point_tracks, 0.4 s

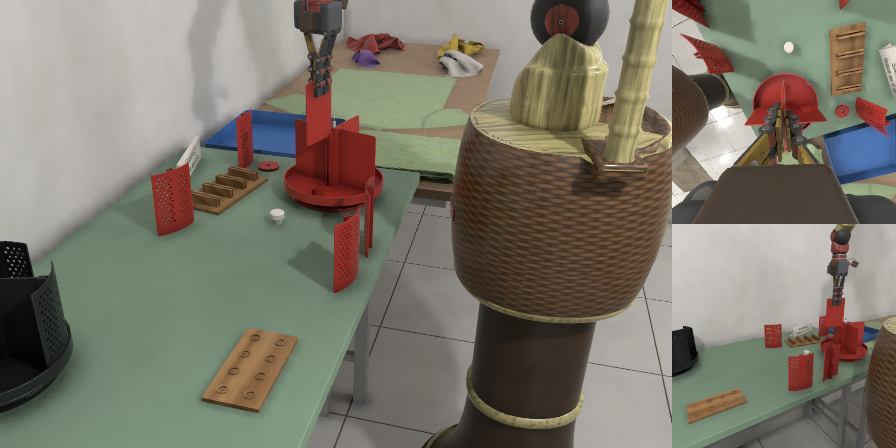R -37 -296 1478, 0 89 46, -83 -26 49, 2. Base. Camera 699, 1 -89 -46
0: (317.1, 29.1, 1.423)
1: (321.9, 86.6, 1.473)
2: (313.5, 84.9, 1.483)
base: (0.000, 0.000, 0.000)

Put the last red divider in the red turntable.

0: (316.8, 60.9, 1.453)
1: (321.0, 116.1, 1.504)
2: (313.5, 114.4, 1.514)
